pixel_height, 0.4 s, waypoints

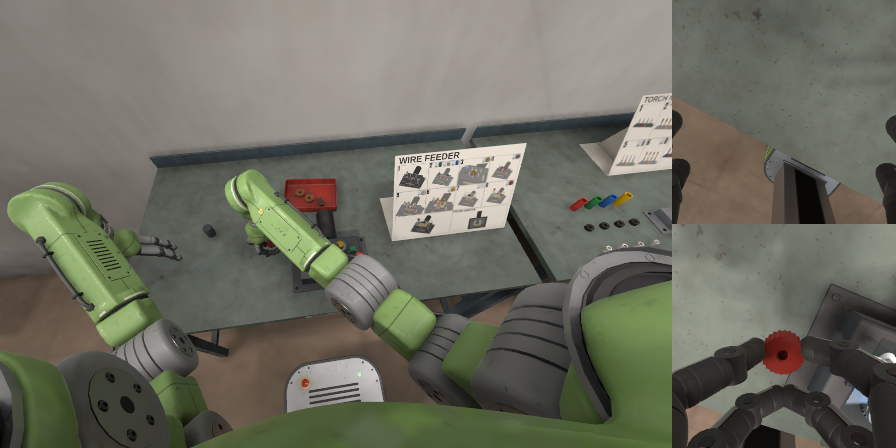R -183 689 354, -1 100 1, 86 0 51, 18, tips 18 -17 145, 18 17 145, -18 4 146, -18 -5 146. L -471 614 253, 0 100 0, 80 0 61, 126, tips 18 74 147, 18 -74 147, -18 -74 147, -18 74 147. Base. Head -8 58. Camera 830, 0 85 53, 100 0 0

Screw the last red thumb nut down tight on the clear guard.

R285240152499475500485t500533481i500454468m500455459r500545461 L144267216500500500500 B500500500 E499499
